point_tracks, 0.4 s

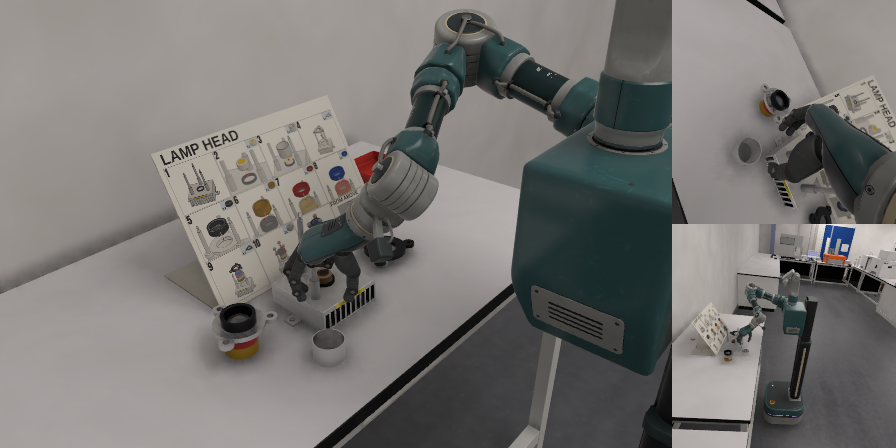R -16 102 916, 1 78 63, -99 -8 12, 54, tips 15 12 125, 24 81 126, 6 82 125, -10 40 65, -21 39 58. Base. Camera 643, -4 -88 -48
0: (322.1, 229.5, 0.840)
1: (348.6, 293.5, 0.911)
2: (299.9, 288.6, 0.920)
3: (0.015, 0.012, 0.125)
4: (0.024, 0.081, 0.126)
5: (0.006, 0.082, 0.125)
6: (-0.010, 0.040, 0.065)
7: (-0.021, 0.039, 0.058)
base: (0.000, 0.000, 0.000)

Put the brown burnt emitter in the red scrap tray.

0: (314.6, 158.7, 0.859)
1: (339.8, 225.5, 0.930)
2: (299.3, 221.9, 0.941)
3: (0.015, 0.018, 0.124)
4: (0.024, 0.075, 0.126)
5: (0.006, 0.077, 0.125)
6: (-0.010, 0.040, 0.067)
7: (-0.021, 0.039, 0.060)
